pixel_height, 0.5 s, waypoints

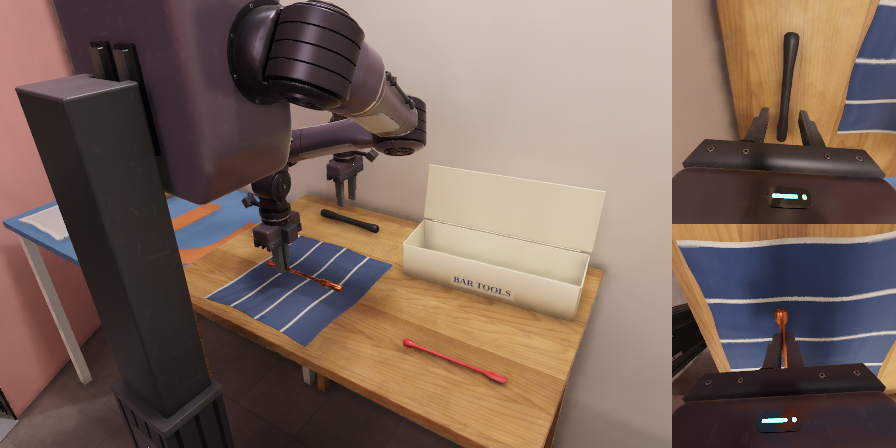R -157 599 918, 0 100 0, 57 0 82, 7. L -1 579 1220, 0 100 0, -61 0 -79, 42. Base. Camera 659, -3 48 88, 100 5 0

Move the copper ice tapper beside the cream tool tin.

R273274016500503500515 L346198081 B500500500
